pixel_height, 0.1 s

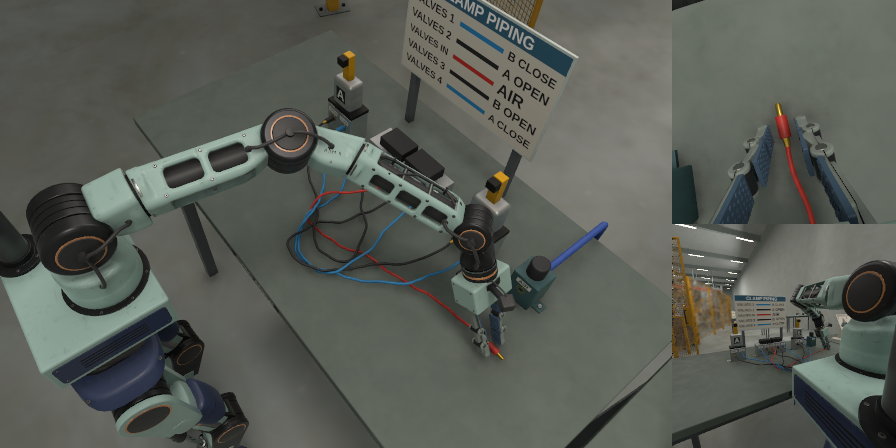R 314 984 424, 26 90 -35, -80 0 -61, 29. Base. Camera 1008, 0 81 59, 100 0 0

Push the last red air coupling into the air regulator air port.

R489340021500500500490 B500500500
